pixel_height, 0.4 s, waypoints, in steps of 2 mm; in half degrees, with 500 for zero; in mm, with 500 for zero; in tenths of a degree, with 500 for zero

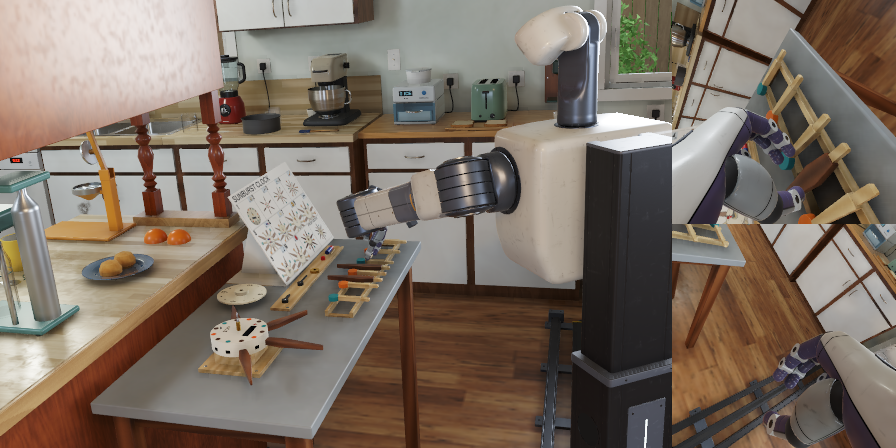R 542 577 1876, 0 100 0, -32 0 95, 33, tips 15 23 125, 23 70 126, 6 71 126, -10 40 66, -21 39 60. L 44 727 2001, -36 93 11, -29 0 -96, 32, tips 15 -24 124, 24 -70 125, 6 -70 125, -10 -40 66, -21 -39 59. Base. Camera 1593, -2 30 95, 100 8 0

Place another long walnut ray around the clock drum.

R557201508500500500501t500500500m500500500r500500500l500500500 L369264414500501499501t500500500i500501500m500501500r500500500l499500500 B500500500
